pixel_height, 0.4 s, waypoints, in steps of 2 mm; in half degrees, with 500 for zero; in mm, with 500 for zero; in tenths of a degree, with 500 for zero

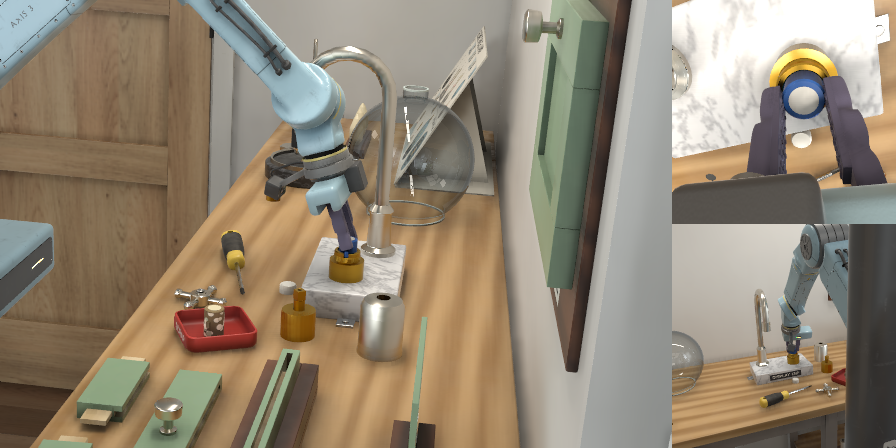R 47 476 1391, 34 94 -8, -21 0 -98, 23. Base. Camera 1415, 2 32 95, 100 -6 0

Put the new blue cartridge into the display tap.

R348233469500500500512 B500500500
